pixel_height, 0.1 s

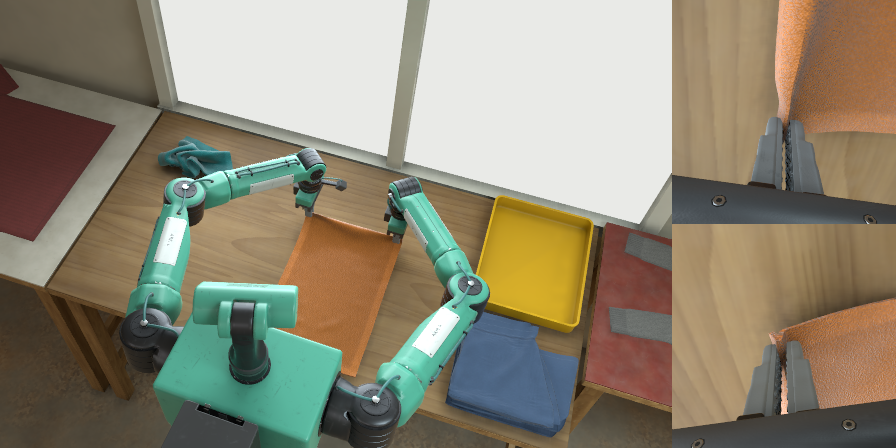R 232 1724 1216, -1 100 -1, -33 -1 -94, 6. L -25 1722 1304, -1 100 -1, -34 -1 -94, 4. Base. Camera 1780, 3 81 59, 100 -3 0

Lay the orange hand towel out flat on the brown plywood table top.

R397236033501500499501 L311210035501500500496 B500500500
